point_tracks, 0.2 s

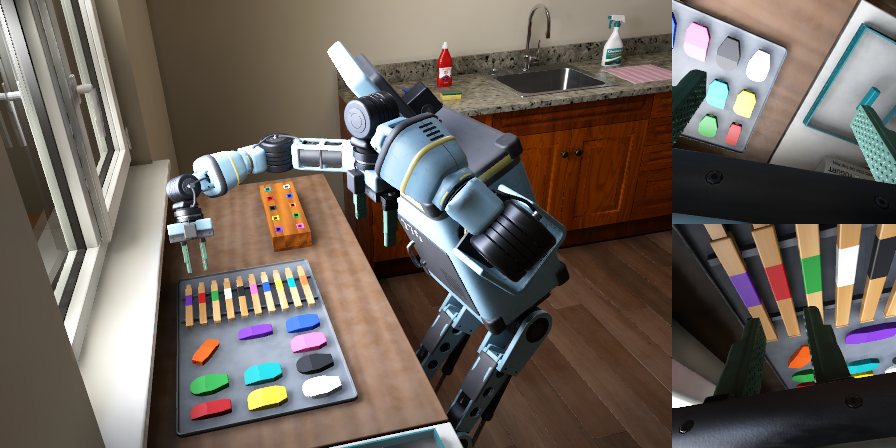R -359 113 1552, 17 99 2, 97 -17 18, 30. L 72 1 1095, 6 88 47, 39 41 -82, 110. Base. Camera 903, -6 -88 -47
0: (188.9, 220.9, 1.550)
1: (187.2, 268.1, 1.547)
2: (206.6, 264.5, 1.556)
10: (372.3, 163.0, 1.039)
11: (390.6, 239.1, 1.042)
12: (359.1, 209.8, 1.149)
base: (0.000, 0.000, 0.000)

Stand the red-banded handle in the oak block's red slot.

0: (189.9, 226.6, 1.545)
1: (189.2, 273.7, 1.543)
2: (206.0, 270.7, 1.551)
10: (372.2, 163.2, 1.039)
11: (390.5, 239.2, 1.042)
12: (359.0, 209.9, 1.149)
